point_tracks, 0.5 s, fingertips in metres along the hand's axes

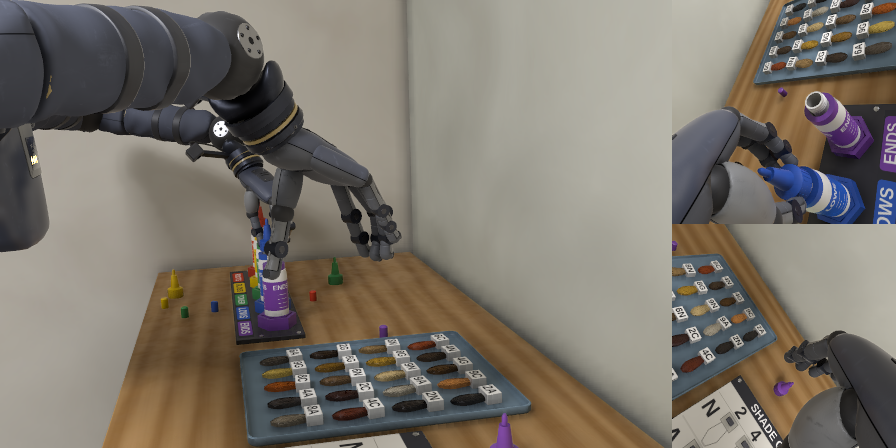R -13 32 701, 5 98 18, 81 -15 57, 96, tips 15 -12 123, 21 106 124, 4 106 125, -13 107 122, -28 104 102. L -123 31 1286, 5 98 18, -77 -8 63, 23, tips 15 -28 124, 24 -66 125, 6 -64 124, -10 -42 56, -22 -42 51. Base. Camera 395, -5 -98 -18
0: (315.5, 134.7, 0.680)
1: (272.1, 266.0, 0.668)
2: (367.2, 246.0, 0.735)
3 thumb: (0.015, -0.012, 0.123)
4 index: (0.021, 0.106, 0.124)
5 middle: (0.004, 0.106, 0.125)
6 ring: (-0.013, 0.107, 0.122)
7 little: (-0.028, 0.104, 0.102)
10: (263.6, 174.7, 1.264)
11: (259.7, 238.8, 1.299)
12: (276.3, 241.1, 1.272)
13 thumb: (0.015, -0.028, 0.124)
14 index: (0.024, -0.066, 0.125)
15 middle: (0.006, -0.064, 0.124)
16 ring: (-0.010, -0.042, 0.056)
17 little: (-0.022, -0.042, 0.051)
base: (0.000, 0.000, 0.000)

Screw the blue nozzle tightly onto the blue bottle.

0: (315.9, 135.0, 0.680)
1: (272.3, 266.2, 0.669)
2: (367.4, 246.3, 0.735)
10: (263.9, 175.9, 1.264)
11: (269.5, 239.5, 1.300)
12: (266.9, 242.7, 1.273)
13 thumb: (0.017, -0.046, 0.118)
14 index: (0.022, -0.056, 0.122)
15 middle: (0.006, -0.057, 0.122)
16 ring: (-0.010, -0.042, 0.057)
17 little: (-0.021, -0.041, 0.052)
